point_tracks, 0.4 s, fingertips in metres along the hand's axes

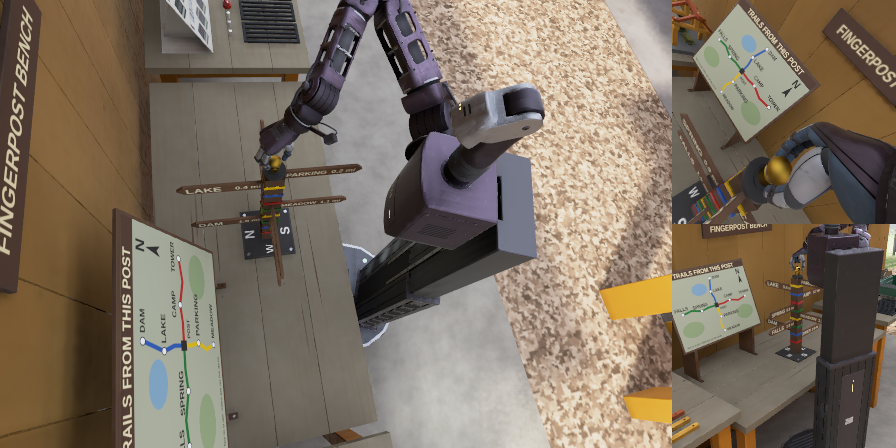R -144 -151 892, -20 36 91, -85 40 -34, 34, tips 13 16 105, 20 62 106, 5 62 106, -8 34 55, -18 33 50. Base. Camera 1303, 20 -36 -91
0: (277.4, 130.4, 0.782)
1: (284.6, 155.9, 0.901)
2: (264.1, 163.5, 0.883)
3 thumb: (0.013, 0.016, 0.105)
4 index: (0.020, 0.062, 0.106)
5 middle: (0.005, 0.062, 0.106)
6 ring: (-0.008, 0.034, 0.055)
7 little: (-0.018, 0.033, 0.050)
base: (0.000, 0.000, 0.000)

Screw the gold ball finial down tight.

0: (276.9, 131.0, 0.782)
1: (280.8, 160.2, 0.896)
2: (267.3, 160.7, 0.888)
3 thumb: (0.015, 0.036, 0.100)
4 index: (0.019, 0.049, 0.103)
5 middle: (0.004, 0.050, 0.102)
7 little: (-0.018, 0.033, 0.049)
